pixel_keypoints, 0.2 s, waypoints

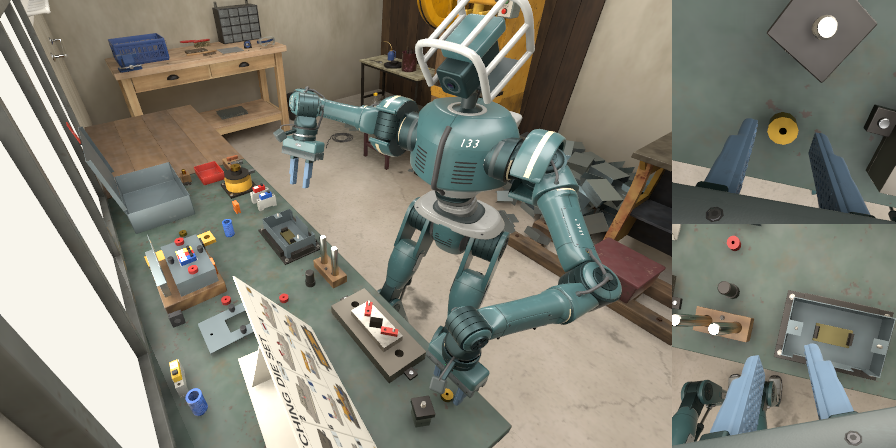R -103 -120 1041, -13 92 37, -85 -30 44, 34. L 238 348 773, 2 79 61, -58 -49 65, 44. Base. Camera 788, -3 -79 -61

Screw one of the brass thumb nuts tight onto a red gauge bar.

R467373500 L620703512598733511622768511 B500500500
